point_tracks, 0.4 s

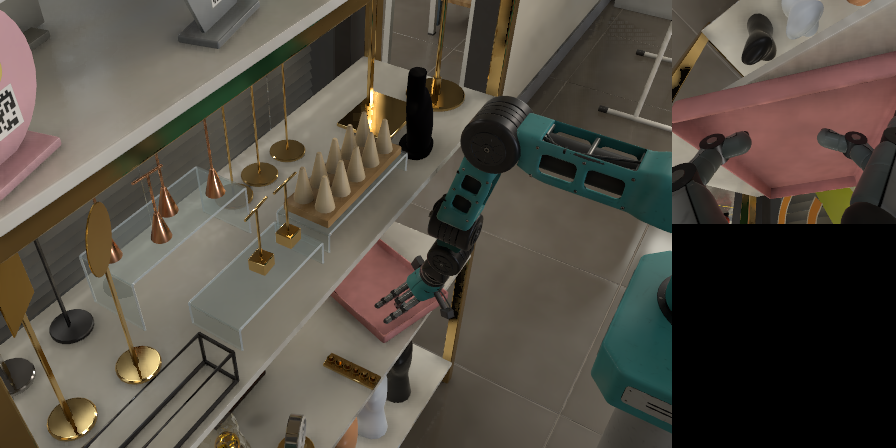R 171 170 1545, -23 52 82, -85 30 -43, 48, tips 0 -32 108, 19 85 110, 0 31 109, -19 85 110. Camera 1196, 0 -74 -67
0: (430.8, 275.1, 1.446)
1: (424.3, 294.6, 1.559)
2: (399.7, 305.2, 1.530)
3: (0.000, -0.032, 0.108)
4: (0.019, 0.085, 0.110)
5: (0.000, 0.031, 0.109)
6: (-0.019, 0.085, 0.110)

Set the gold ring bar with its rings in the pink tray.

0: (436.2, 282.5, 1.462)
1: (430.1, 301.6, 1.575)
2: (405.5, 312.2, 1.547)
4: (0.019, 0.087, 0.108)
6: (-0.019, 0.087, 0.108)
